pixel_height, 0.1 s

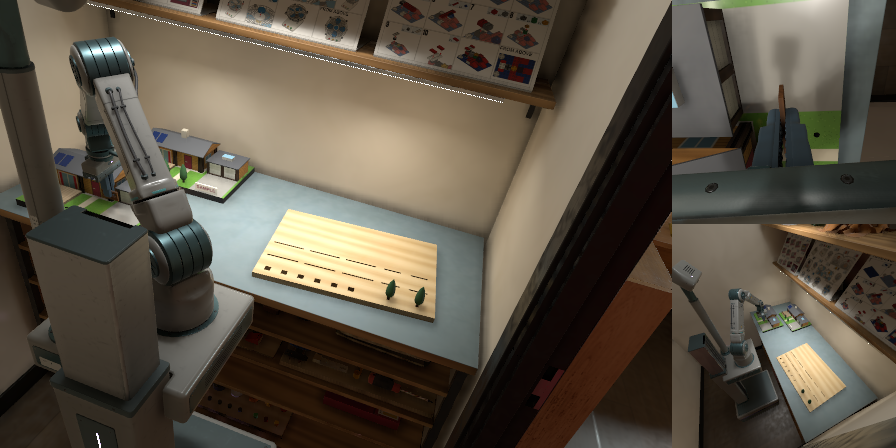R -551 753 1154, 0 100 10, -27 10 -96, 3. Base. Camera 854, 8 55 83, 99 -15 0

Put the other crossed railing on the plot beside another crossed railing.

R091187099500500501497 B500500500
